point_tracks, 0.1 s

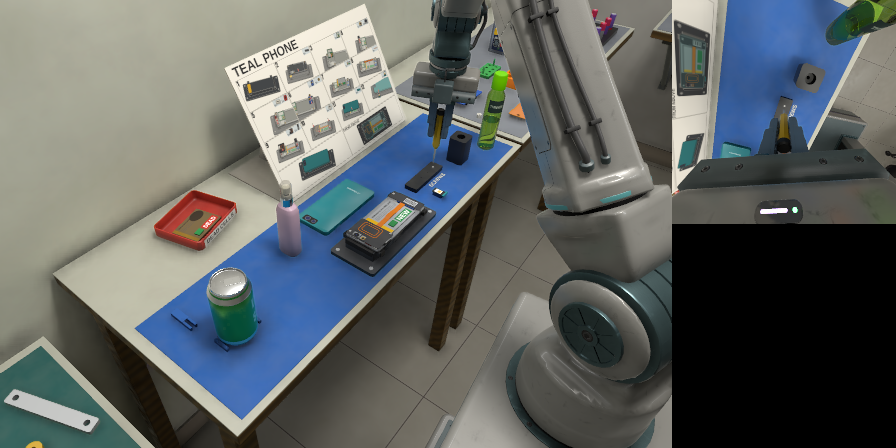R 193 -177 987, -1 75 66, 96 18 -20, 14. Base. Camera 1359, 0 -75 -67
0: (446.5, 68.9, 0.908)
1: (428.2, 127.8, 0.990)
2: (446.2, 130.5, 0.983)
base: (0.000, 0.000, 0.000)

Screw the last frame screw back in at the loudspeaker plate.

0: (447.3, 69.4, 0.911)
1: (432.6, 128.8, 0.991)
2: (443.2, 130.1, 0.988)
